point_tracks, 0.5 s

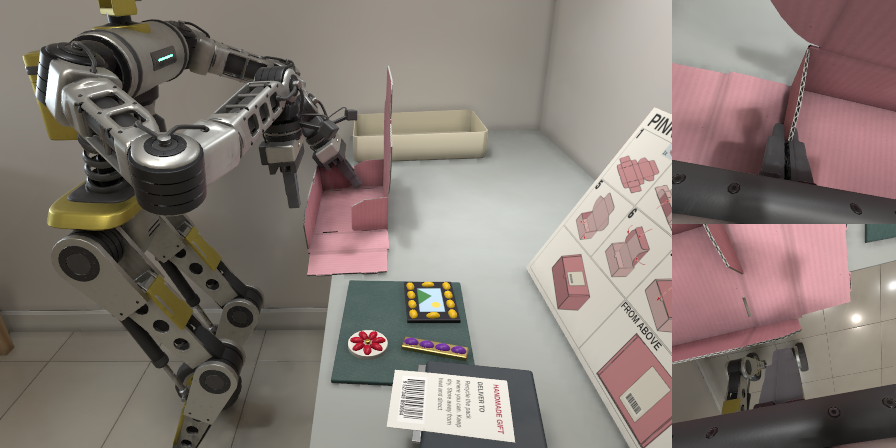R -77 -43 910, 11 89 43, -6 44 -90, 0. L 48 -102 1172, 60 73 32, -6 44 -89, 3. Base. Camera 1230, -6 -90 -44
0: (283.2, 136.6, 0.858)
1: (293.8, 197.5, 0.919)
2: (292.3, 201.9, 0.901)
10: (324.4, 140.7, 1.134)
11: (355.0, 182.0, 1.162)
12: (355.2, 178.6, 1.183)
base: (0.000, 0.000, 0.000)

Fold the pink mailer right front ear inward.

0: (302.2, 158.4, 0.869)
1: (308.5, 217.3, 0.931)
2: (307.3, 222.0, 0.913)
10: (324.3, 141.6, 1.135)
11: (354.9, 182.7, 1.165)
12: (355.1, 179.5, 1.183)
